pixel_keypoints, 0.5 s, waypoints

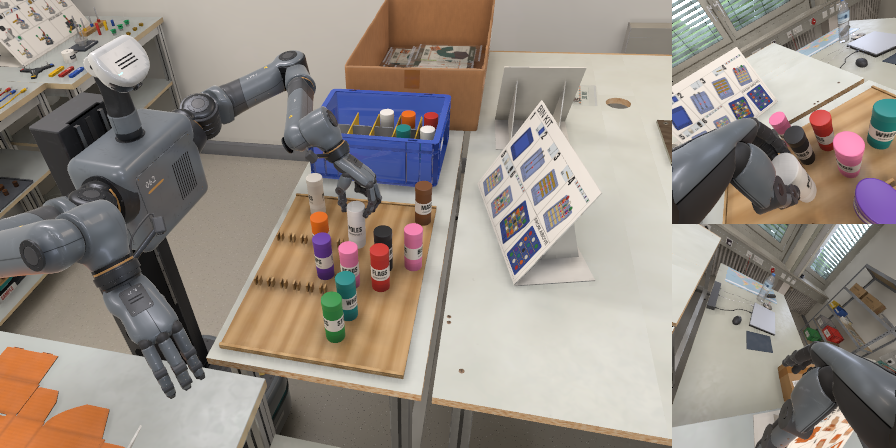R -248 196 848, 8 77 64, 63 46 -63, 96, tips 17 -13 122, 29 106 123, 6 107 125, -18 107 121. L 49 -37 1358, -6 86 51, -97 -16 17, 37, tips 16 -19 123, 26 -73 125, 6 -73 125, -13 -40 61. Camera 1895, -8 -77 -63

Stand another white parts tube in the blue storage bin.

R314610500t500500500 L526330517515399512531400518t503480496i499511498m500510497r500499496
